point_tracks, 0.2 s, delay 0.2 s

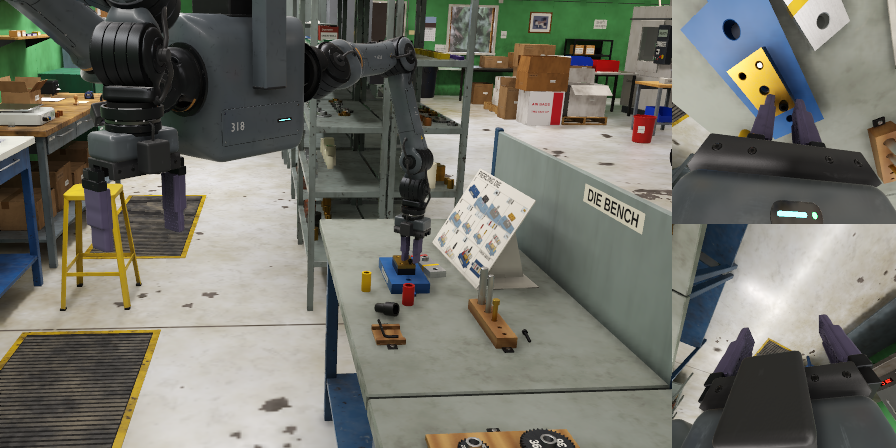R -239 7 811, -3 96 29, -61 22 -76, 94. L 217 96 1925, -1 95 31, 82 19 -54, 27. Base. Camera 730, 3 -96 -29
0: (132.9, 131.0, 0.775)
1: (176.1, 219.0, 0.854)
2: (98.0, 240.0, 0.767)
10: (411.9, 216.8, 1.888)
11: (417.0, 258.0, 1.913)
12: (402.8, 254.5, 1.938)
base: (0.000, 0.000, 0.000)

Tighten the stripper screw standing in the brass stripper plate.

0: (132.8, 130.9, 0.775)
1: (176.0, 218.9, 0.854)
2: (97.9, 239.8, 0.767)
10: (412.2, 217.1, 1.890)
11: (417.1, 258.3, 1.915)
12: (402.3, 255.3, 1.936)
